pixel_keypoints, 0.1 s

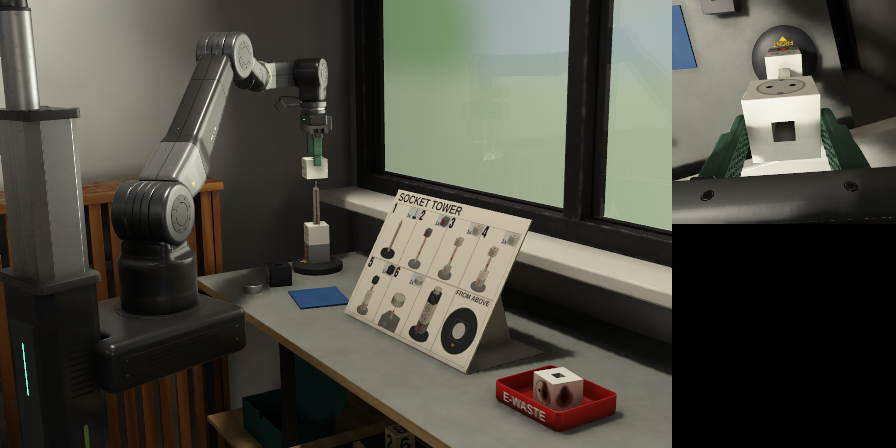R -56 -167 2137, 3 98 21, -26 -19 95, 56. Base. Camera 575, -2 -98 -21

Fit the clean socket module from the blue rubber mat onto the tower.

R476336500480408503475404498 B500500500
